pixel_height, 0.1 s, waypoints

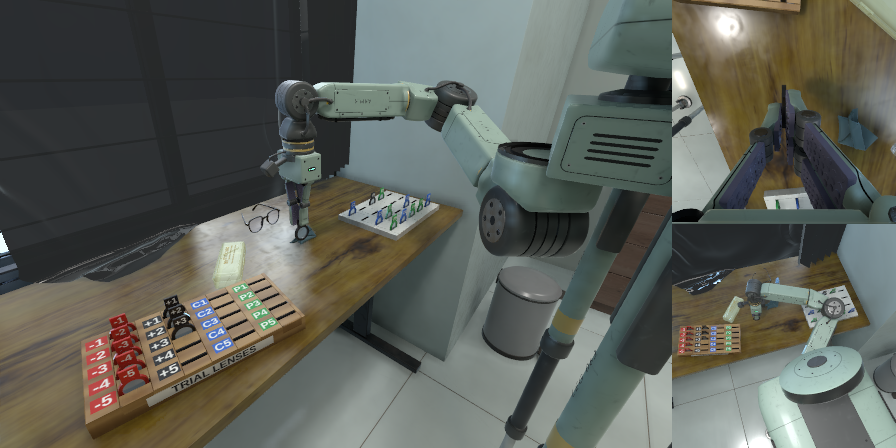R -72 300 638, 1 100 0, -67 0 74, 3. Base. Camera 451, 1 44 90, 100 -2 0

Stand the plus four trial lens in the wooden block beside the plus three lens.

R276230150499499500497 B500500500
